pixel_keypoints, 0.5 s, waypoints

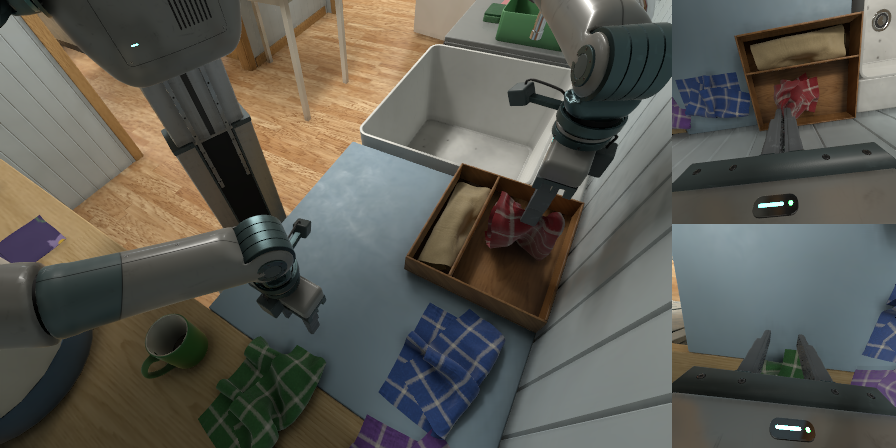R -68 183 650, 11 58 81, 83 39 -40, 49. L 325 -15 556, 11 59 80, 55 -71 44, 3. Base. Camera 669, -11 -58 -81

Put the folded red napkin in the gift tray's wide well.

R450601499451626500478653500 L710456467682519475677537471 B500500500
